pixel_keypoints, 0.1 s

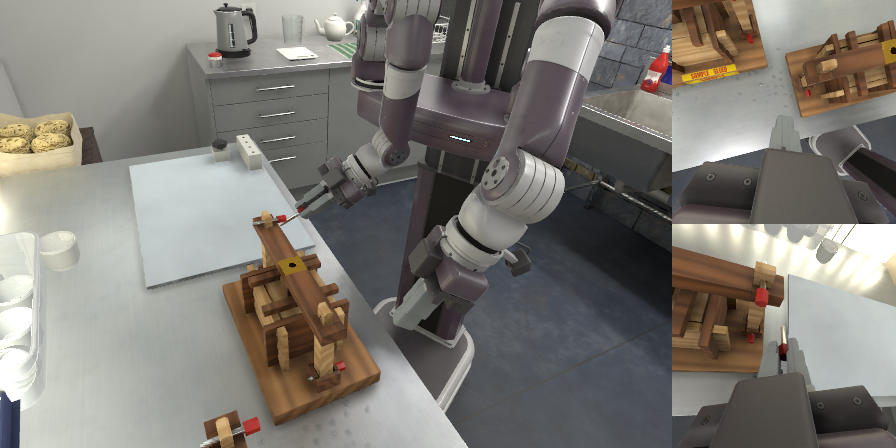R -67 -31 902, -80 56 22, -48 -81 33, 13. L 93 123 560, -45 73 51, -3 -59 81, 0. Base. Camera 673, 4 -81 -58

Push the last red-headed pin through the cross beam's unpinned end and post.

R533442468487498458482486456 L623544500568629500570646500 B500500500
